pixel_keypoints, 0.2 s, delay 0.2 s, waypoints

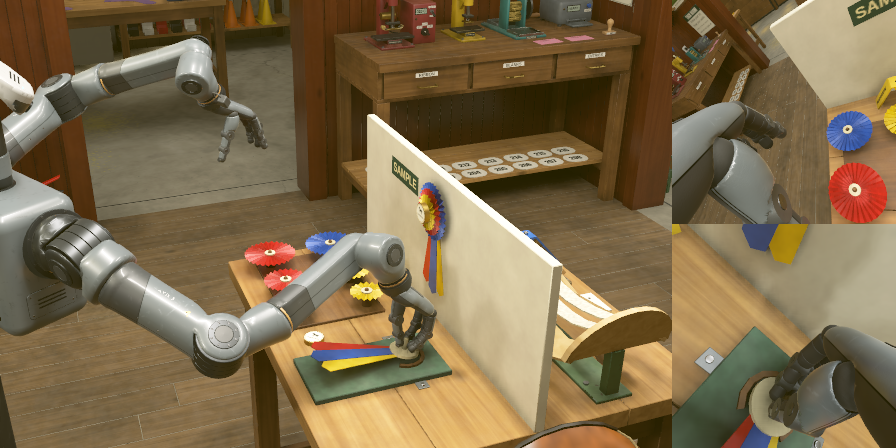R 138 233 1699, -19 93 31, 91 5 42, 0, tips 17 39 124, 24 54 124, 6 57 125, -13 51 121. L -215 -170 1925, 2 90 43, -67 33 -67, 96, tips 17 13 122, 29 -106 123, 6 -107 125, -18 -107 121. Base. Camera 990, -2 -90 -43

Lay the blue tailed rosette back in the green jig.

R580596503t499505499i500499500m500496498r500500500 L402312500 B500500500
